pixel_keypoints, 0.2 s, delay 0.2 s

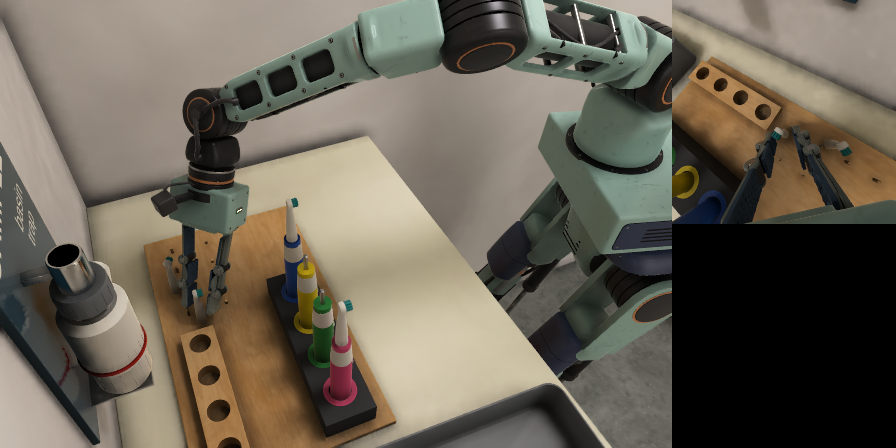R -204 109 827, -16 92 35, -93 -25 25, 30. Base. Camera 721, 0 -70 -71

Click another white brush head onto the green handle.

R373501505372611509361605500
